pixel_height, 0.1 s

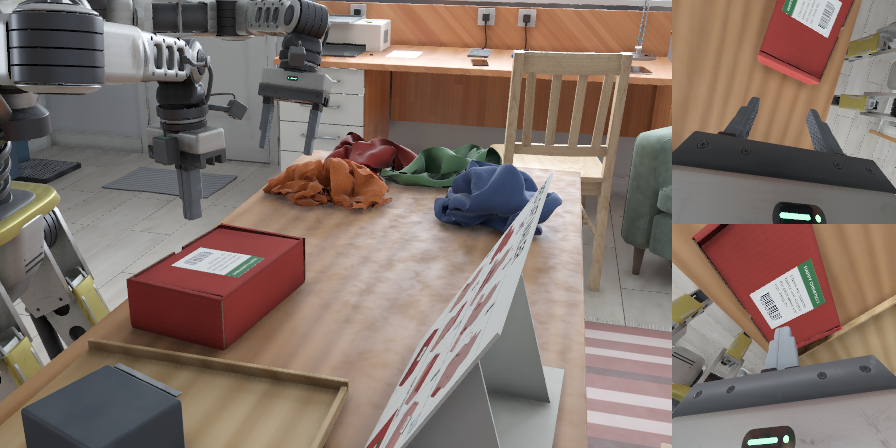R -202 374 1037, 4 100 -3, 77 -5 -63, 0. L -81 333 1247, -15 93 -33, -96 -7 26, 66. Base. Camera 534, 0 35 93, 100 -1 0

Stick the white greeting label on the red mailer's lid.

R195227128503501504500 L285144201 B500500500
